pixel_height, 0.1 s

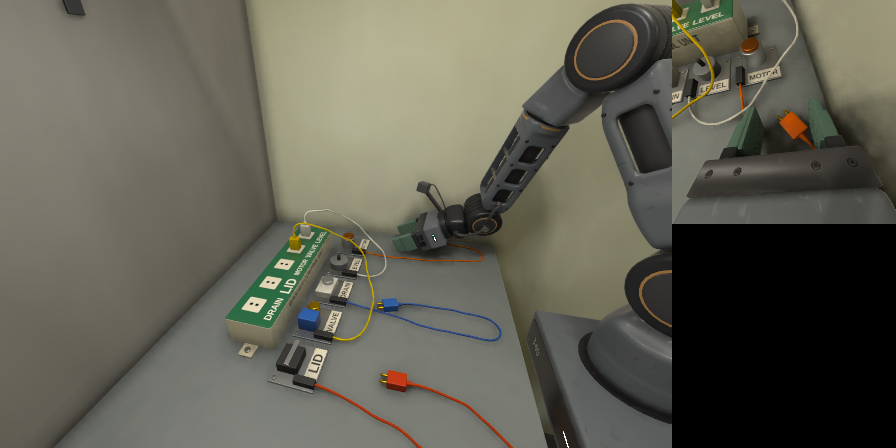R 150 398 646, -82 47 32, 36 0 93, 56. Base. Camera 424, -2 48 88, 100 4 0

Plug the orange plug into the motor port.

R402238025500498500500 B500500500
